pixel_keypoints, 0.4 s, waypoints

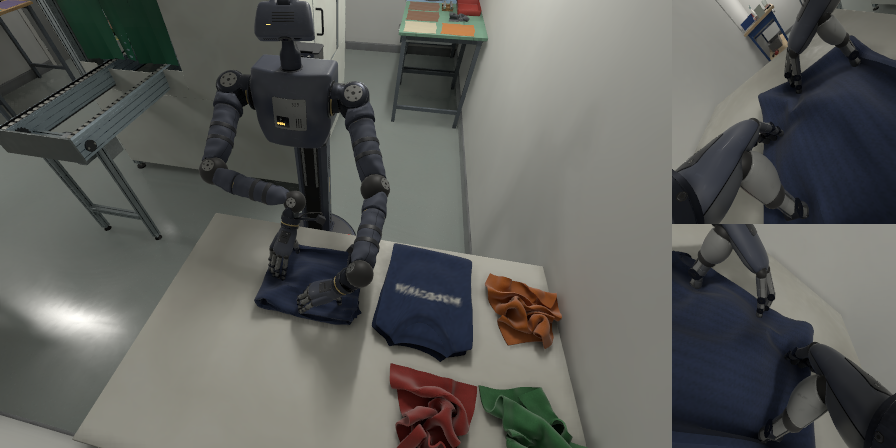R -160 137 1112, -1 69 72, -37 67 -64, 96, tips 16 -13 122, 21 106 124, 4 107 126, -12 107 121, -28 102 104. L -49 246 1015, -5 66 75, 100 5 2, 96, tips 15 12 122, 21 -105 124, 4 -106 125, -12 -107 122, -28 -104 102. Base. Camera 1767, -1 -66 -75

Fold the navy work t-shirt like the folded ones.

R439528495449542497438583493t500504501i500500500m500500500r500500500l500502499 L482579511500606516463612502t501496502i500505501m501500499r500500500l500500500 B500500500
